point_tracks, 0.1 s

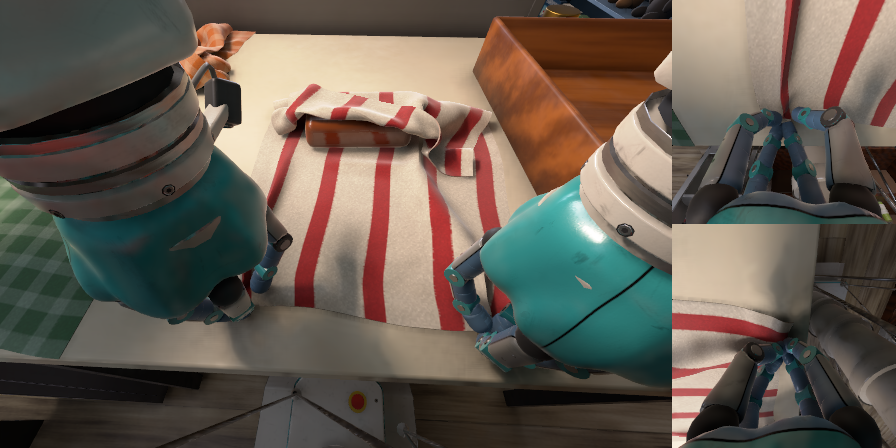R 112 77 185, 0 63 78, -74 52 -42, 0, tips 0 -4 122, 6 0 126, 0 4 125, -11 0 118. L -76 56 199, -1 62 78, 74 -53 42, 14, tips 0 20 123, 12 0 124, 0 -7 127, -4 0 127. Base. Head 3 54. Camera 210, 0 -58 -81
0: (657.5, 227.8, 0.092)
1: (502.6, 324.0, 0.189)
2: (488.6, 344.0, 0.181)
3: (0.000, -0.004, 0.122)
4: (0.006, 0.000, 0.126)
5: (0.000, 0.004, 0.125)
6: (-0.011, 0.000, 0.118)
10: (143.9, 176.4, 0.105)
11: (252.9, 284.0, 0.206)
12: (212.1, 313.3, 0.192)
13: (0.000, 0.020, 0.123)
14: (0.012, 0.000, 0.124)
15: (0.000, -0.007, 0.127)
16: (-0.004, 0.000, 0.127)
base: (0.000, 0.000, 0.000)
head: (0.051, 0.951)

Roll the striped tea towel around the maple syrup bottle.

0: (644.5, 226.0, 0.095)
1: (498.5, 321.1, 0.192)
2: (484.5, 340.7, 0.184)
3: (0.000, 0.016, 0.107)
4: (-0.028, 0.000, 0.095)
5: (0.000, -0.031, 0.096)
6: (0.008, 0.000, 0.106)
10: (153.4, 184.0, 0.110)
11: (247.0, 291.6, 0.208)
12: (223.5, 308.5, 0.199)
13: (0.000, 0.011, 0.119)
14: (-0.003, 0.000, 0.116)
15: (0.000, 0.011, 0.114)
16: (0.014, 0.000, 0.116)
